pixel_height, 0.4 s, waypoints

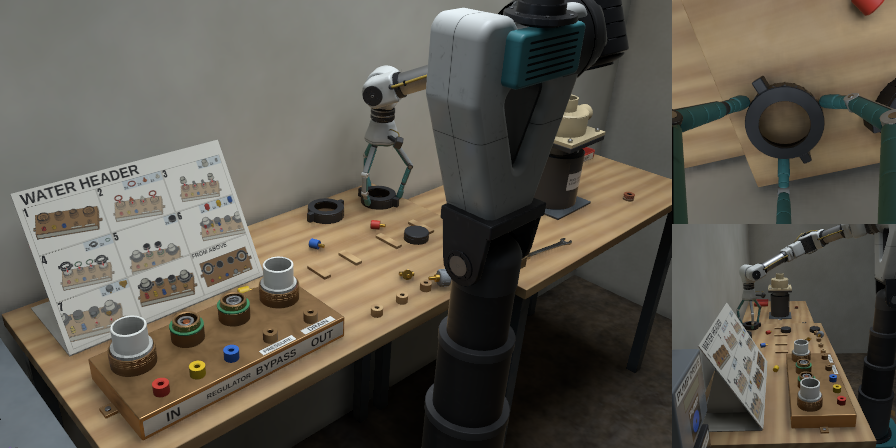R 122 764 1612, 0 100 0, -100 0 6, 90, tips 0 -51 199, 45 26 200, -45 25 200. Base. Camera 787, 1 47 88, 100 -1 0

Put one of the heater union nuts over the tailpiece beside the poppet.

R378191029500500500479t500521497i476486496m525485496 B500500500
